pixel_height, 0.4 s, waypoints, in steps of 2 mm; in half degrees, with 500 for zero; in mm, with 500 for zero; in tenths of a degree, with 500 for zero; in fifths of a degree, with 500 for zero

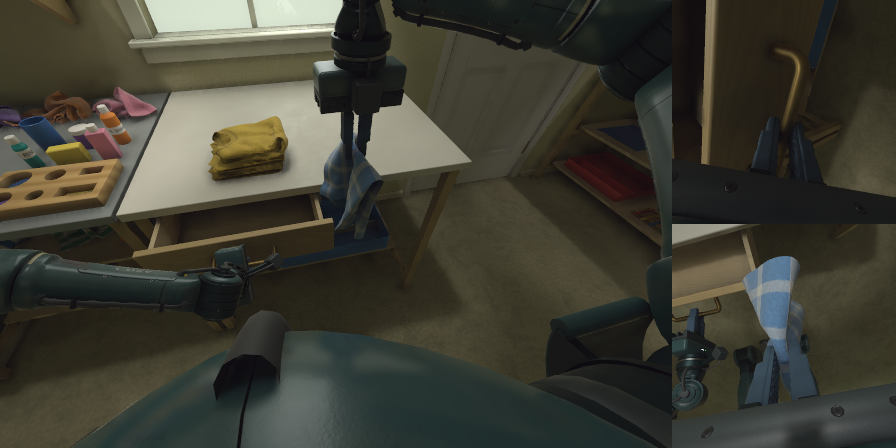R 29 228 359, 0 100 0, 97 0 24, 12. L -210 510 322, -16 70 69, 17 71 -69, 12. Base. Head -14 49. Camera 1226, 0 75 66, 100 0 0

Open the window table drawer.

R354148499500500500495 L244287359499501500488 B500500500 E499500
